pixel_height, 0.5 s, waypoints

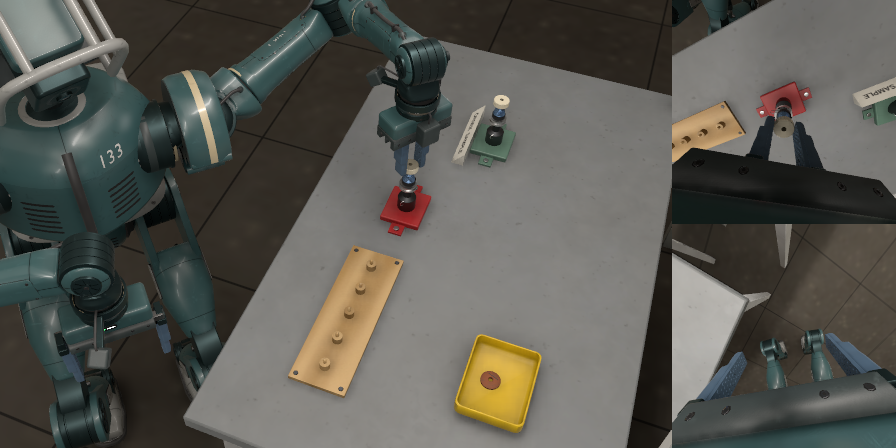R -292 955 581, 0 100 0, -92 0 -38, 110. L 127 929 937, 0 100 1, 85 -1 53, 27. Base. Camera 1046, 0 76 65, 100 0 0

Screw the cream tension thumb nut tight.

R121356091 L409162117500499500515 B500500500
